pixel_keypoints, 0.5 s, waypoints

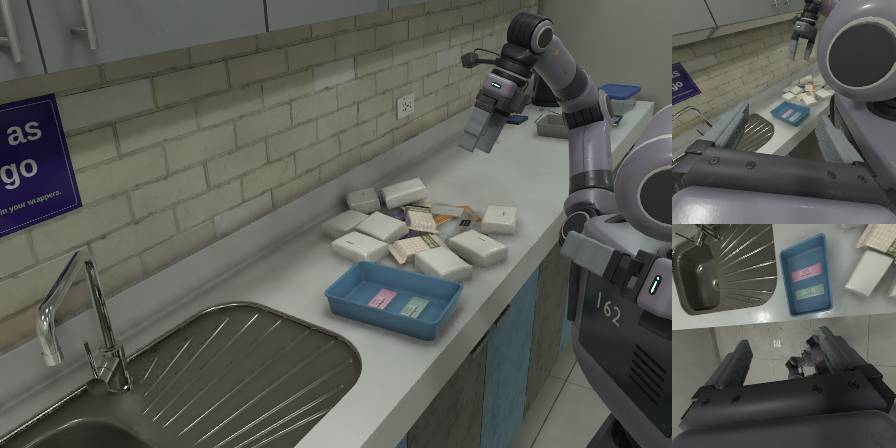R 259 -147 1067, -37 88 30, 50 -8 86, 94. L 302 38 639, -27 -28 92, 90 26 34, 94. Camera 1613, -5 -91 -42

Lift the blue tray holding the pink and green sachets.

R618361620579441632612443607 L859614500
